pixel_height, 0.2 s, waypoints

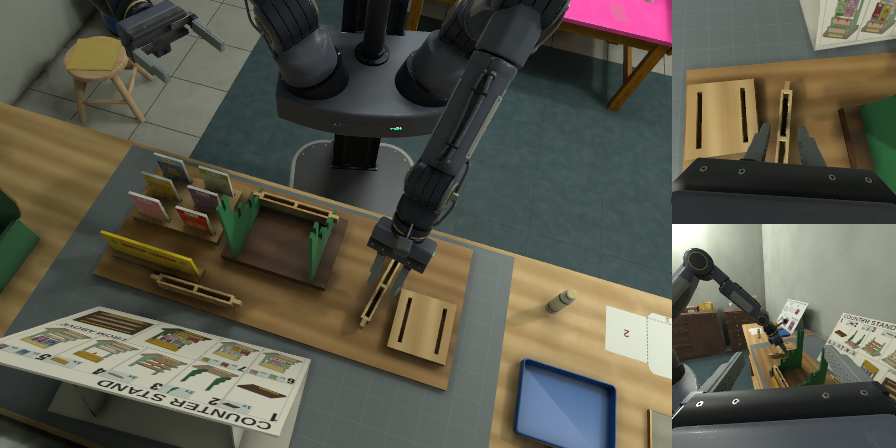R -222 563 622, 76 7 -65, -64 -10 -76, 110. L 128 813 315, -25 86 -45, -87 0 49, 36. Base. Camera 874, 4 88 48, 100 -5 0

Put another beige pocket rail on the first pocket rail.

R191057311500500500500 L378292040500500500500 B500500500
